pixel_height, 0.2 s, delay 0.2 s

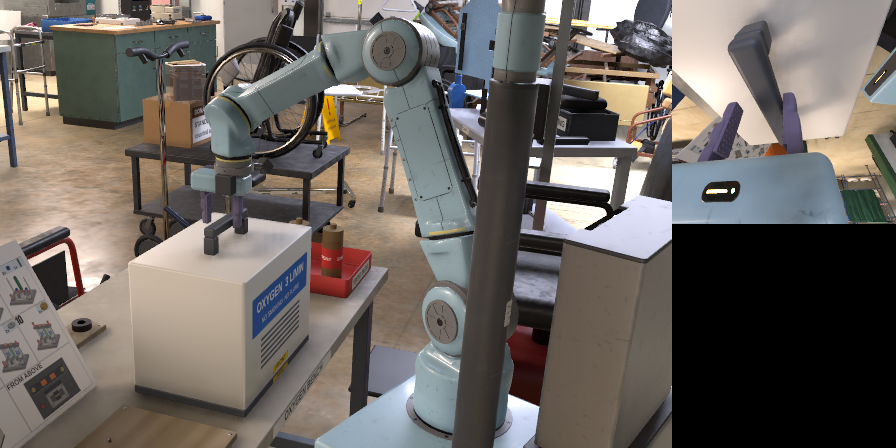R -169 435 1274, 0 100 0, 95 0 -32, 50. Base. Camera 735, 1 32 95, 100 -4 0

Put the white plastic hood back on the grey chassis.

R241202334500500499500
